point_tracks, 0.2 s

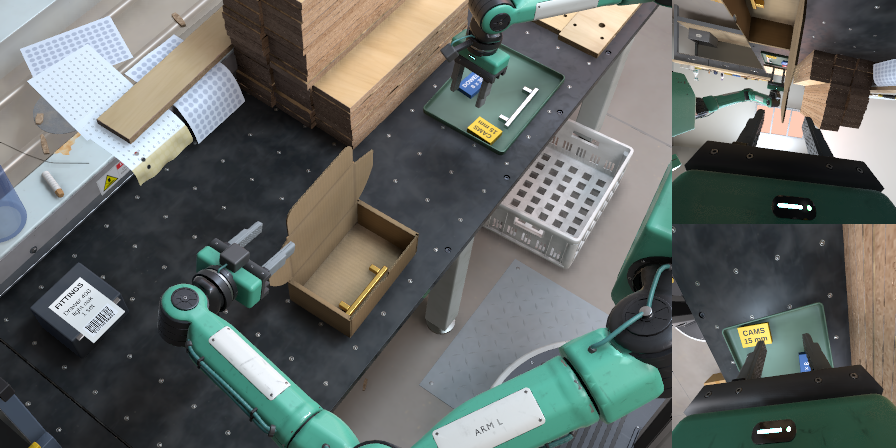R 268 -267 1793, -10 63 77, -73 -57 37, 54. L -104 26 1420, 58 -52 63, -81 -49 34, 56. Base. Camera 2308, -2 -54 -84
0: (480.3, 45.3, 1.700)
1: (481.7, 101.1, 1.779)
2: (452.9, 82.6, 1.806)
10: (221.6, 280.8, 1.344)
11: (252.3, 227.7, 1.433)
12: (289.3, 251.0, 1.407)
base: (0.000, 0.000, 0.000)

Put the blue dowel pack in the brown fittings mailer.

0: (489.7, 29.1, 1.730)
1: (490.8, 85.7, 1.807)
2: (460.8, 66.0, 1.837)
10: (221.5, 280.8, 1.344)
11: (252.2, 227.7, 1.433)
12: (289.2, 251.0, 1.407)
